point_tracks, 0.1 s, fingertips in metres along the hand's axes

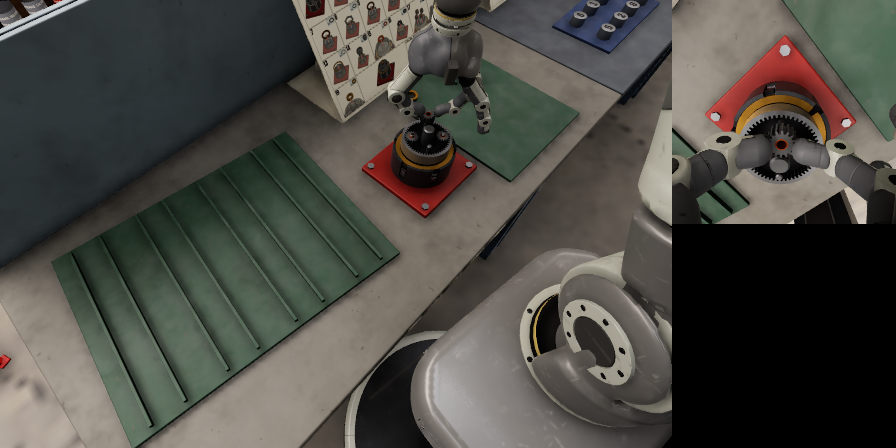R 173 -203 739, 2 50 86, 100 -1 -2, 15, tips 0 -22 159, 30 99 175, 0 17 160, -30 95 176. Base. Camera 670, -2 -50 -86
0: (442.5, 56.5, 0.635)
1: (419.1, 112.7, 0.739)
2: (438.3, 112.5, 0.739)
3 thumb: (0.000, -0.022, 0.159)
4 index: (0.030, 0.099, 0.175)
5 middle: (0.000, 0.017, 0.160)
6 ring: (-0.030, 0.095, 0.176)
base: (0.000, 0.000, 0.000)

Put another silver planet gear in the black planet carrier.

0: (441.7, 57.1, 0.636)
1: (422.4, 113.1, 0.740)
2: (433.7, 113.0, 0.740)
3 thumb: (0.000, -0.012, 0.153)
4 index: (0.030, 0.098, 0.175)
5 middle: (0.000, 0.001, 0.152)
6 ring: (-0.030, 0.095, 0.175)
